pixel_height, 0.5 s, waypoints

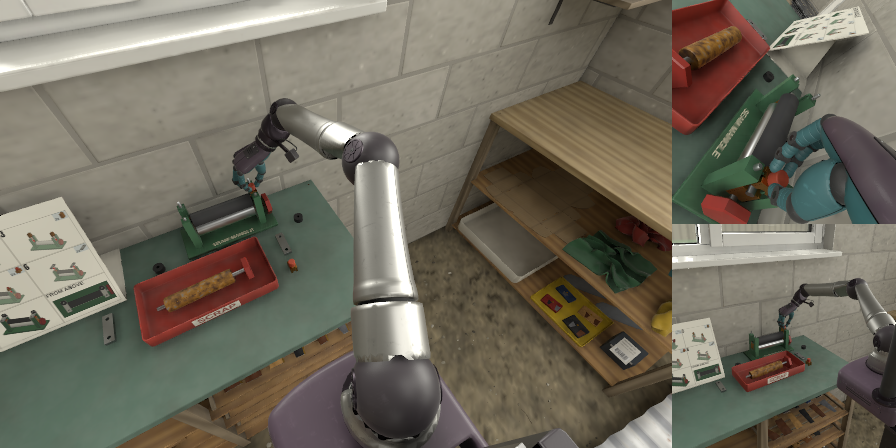R -243 653 674, -12 99 11, -87 -5 -49, 10, tips 15 34 124, 24 58 125, 6 61 125, -10 43 56, -22 42 51. Base. Camera 803, 0 78 63, 100 0 0

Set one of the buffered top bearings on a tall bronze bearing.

R252189132500500500490t501513496i499495498m500493497r500500500l500500500
